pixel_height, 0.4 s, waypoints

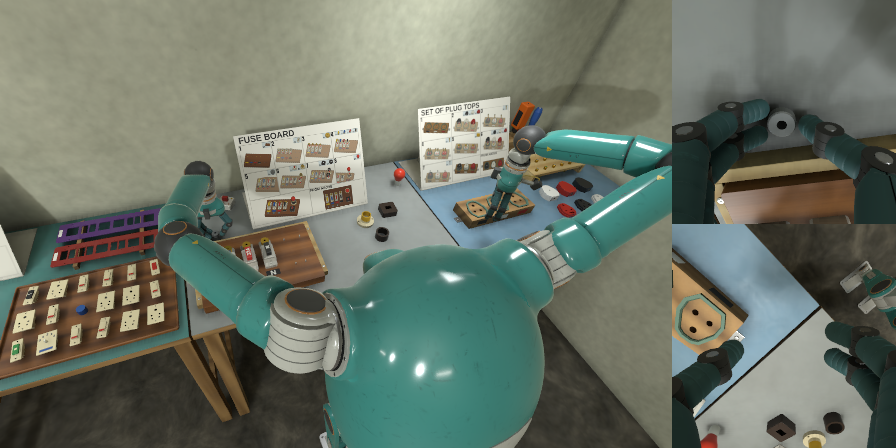R 516 684 752, 1 100 1, -37 1 -93, 63, tips 0 -40 145, 12 39 147, -12 40 147. L -333 834 738, 0 100 0, 99 0 15, 23, tips 0 20 145, 12 -19 147, -12 -20 146. Base. Camera 856, 4 72 69, 100 -6 0

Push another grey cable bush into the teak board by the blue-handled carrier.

R492206172500500500501t500499500m500500500 L215231022500500500487t500495500i500505500m500507500 B500500500
